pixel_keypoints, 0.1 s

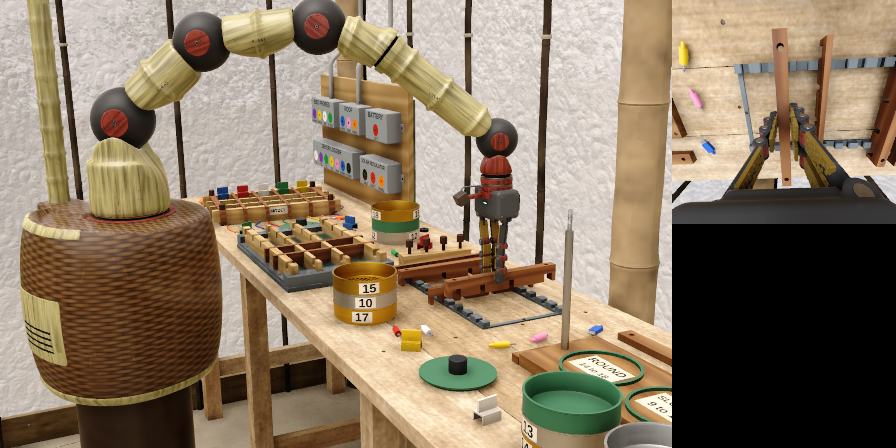R 330 99 1693, 4 97 25, -38 -22 90, 17. Base. Camera 605, -3 -97 -25

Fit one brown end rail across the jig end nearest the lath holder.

R647444500650532502642527498 B500500500
